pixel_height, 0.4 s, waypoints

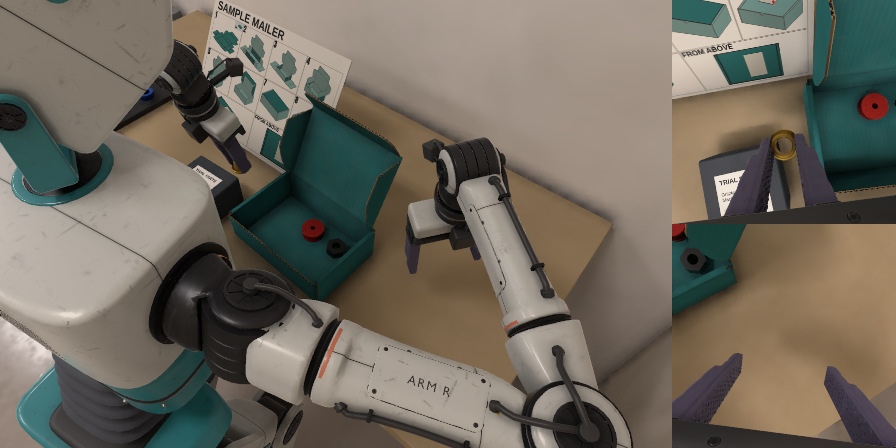R 182 649 442, 9 98 16, 98 -11 17, 100. L -199 654 681, 18 96 21, 74 0 -68, 26. Base. Camera 790, 0 78 62, 100 0 0

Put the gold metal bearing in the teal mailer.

R443257141500500500500 L283186103501501498474 B499500500
